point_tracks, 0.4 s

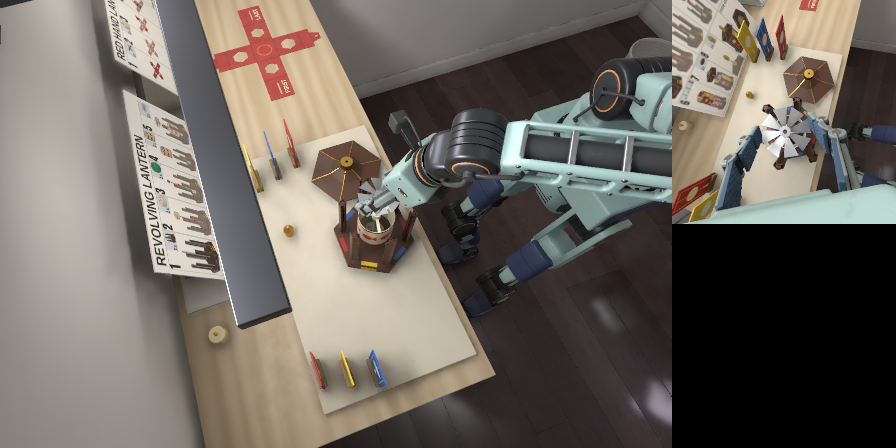R 81 -62 750, -32 12 94, 64 -70 31, 79. Base. Camera 893, -3 -42 -91
0: (409.8, 175.2, 0.638)
1: (361.8, 208.3, 0.735)
2: (393.9, 172.6, 0.766)
base: (0.000, 0.000, 0.000)

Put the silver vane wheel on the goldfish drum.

0: (409.6, 176.9, 0.642)
1: (363.2, 208.1, 0.741)
2: (392.5, 175.5, 0.769)
